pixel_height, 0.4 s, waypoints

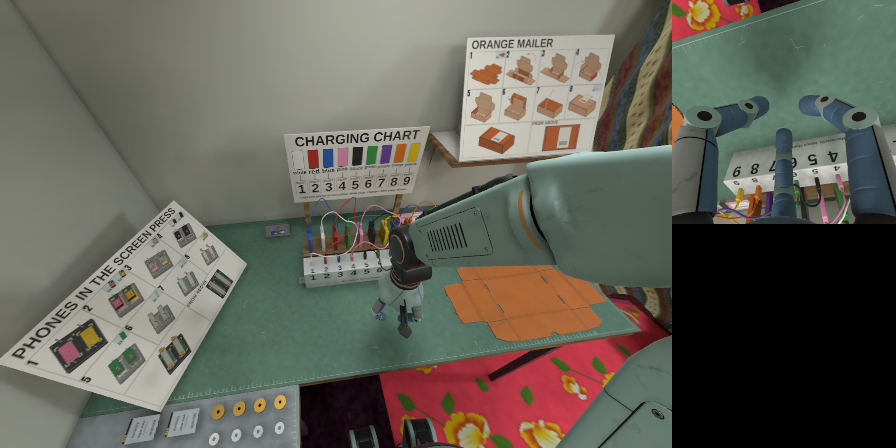R 136 557 258, 0 100 1, -80 0 60, 33, tips 0 -25 146, 21 12 147, -21 12 147. Base. Camera 695, 0 71 71, 100 0 0

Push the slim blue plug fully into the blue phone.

done
